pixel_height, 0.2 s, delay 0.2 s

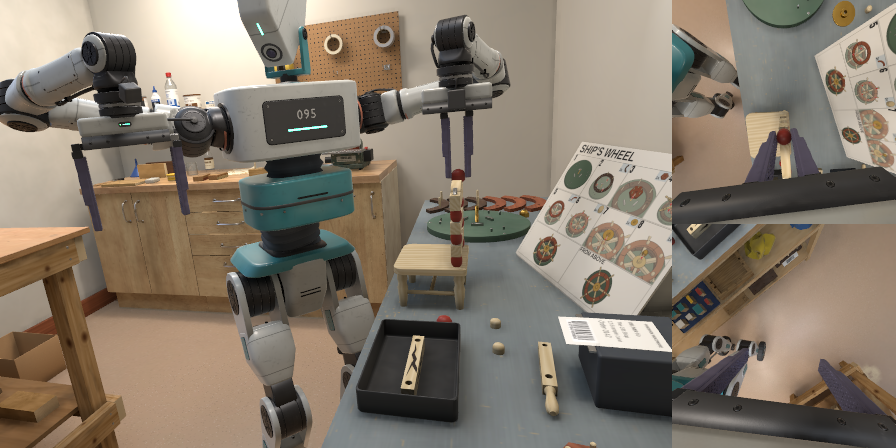R -345 146 729, 0 100 0, -88 0 -48, 128. L 235 145 887, 1 100 -1, 97 -1 -23, 26. Base. Camera 392, -2 25 97, 100 9 0

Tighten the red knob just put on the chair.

R142214246 L457171244501502501515 B500500500
